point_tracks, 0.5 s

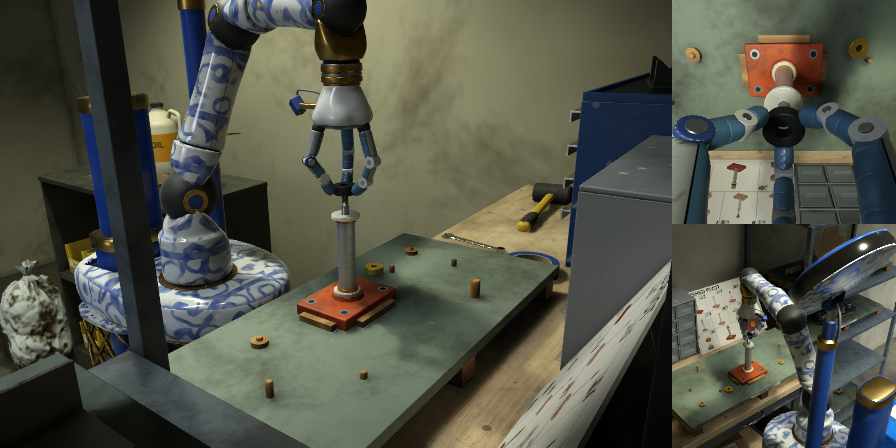R 13 -60 867, 3 95 31, 93 -14 33, 29, tips 0 -23 146, 19 11 146, -20 12 145. Base. Camera 477, -3 -95 -31
0: (341.4, 103.5, 0.830)
1: (328.2, 185.5, 0.859)
2: (358.4, 181.8, 0.875)
3: (0.000, -0.023, 0.146)
4: (0.019, 0.011, 0.146)
5: (-0.020, 0.012, 0.145)
base: (0.000, 0.000, 0.000)

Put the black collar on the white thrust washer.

0: (342.2, 125.8, 0.840)
1: (333.8, 205.5, 0.871)
2: (354.6, 202.7, 0.883)
3: (0.000, -0.012, 0.141)
4: (0.005, 0.002, 0.139)
5: (-0.007, 0.004, 0.139)
